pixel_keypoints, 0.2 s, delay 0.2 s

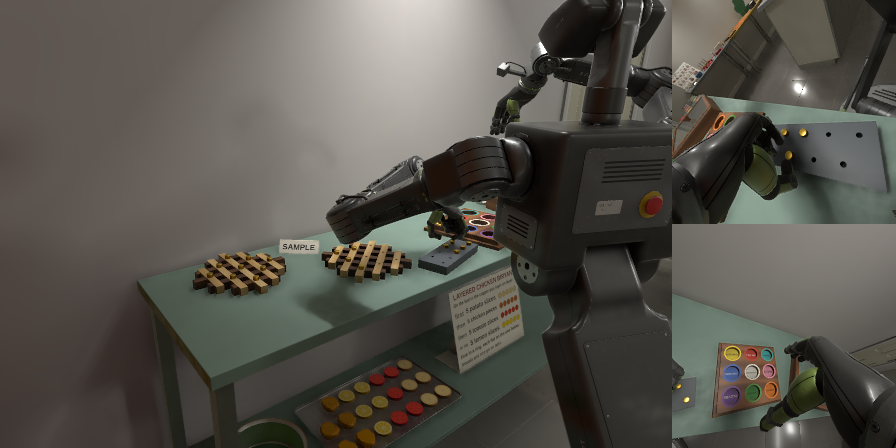R 478 -255 1245, 0 95 33, -22 -32 92, 96, tips 15 -12 123, 21 106 124, 4 106 125, -13 107 122, -28 104 102. L 307 47 1236, -1 95 32, -100 -3 5, 13, tips 17 -27 106, 18 -67 108, 7 -44 74, -10 -40 66, -21 -39 59. Base. Camera 484, 0 -95 -32

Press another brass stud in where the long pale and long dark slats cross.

R673297500t500500500 L612463501600524501615525501t500500500i500500500m500500500r500500499l500500499 B500500500
